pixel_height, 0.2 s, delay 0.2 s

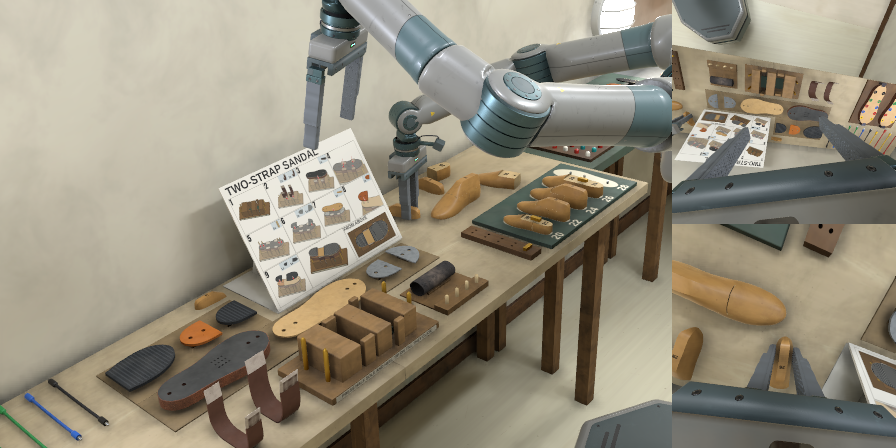R 114 994 1976, 0 100 0, -52 0 -86, 30. L -51 512 1361, -18 98 9, -44 0 -90, 128. Base. Camera 1001, -4 46 89, 100 8 0

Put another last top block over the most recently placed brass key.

R415187073500501500496 L329125489
